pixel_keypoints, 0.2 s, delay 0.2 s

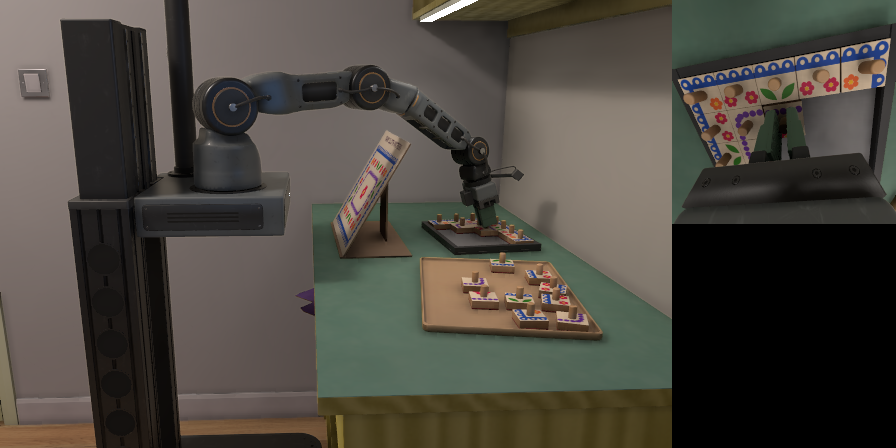R 391 -11 1503, 30 91 28, 16 24 -96, 11. Base. Camera 406, 0 -97 -24

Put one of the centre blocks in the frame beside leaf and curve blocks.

R638431502648493499650497506 B500500500
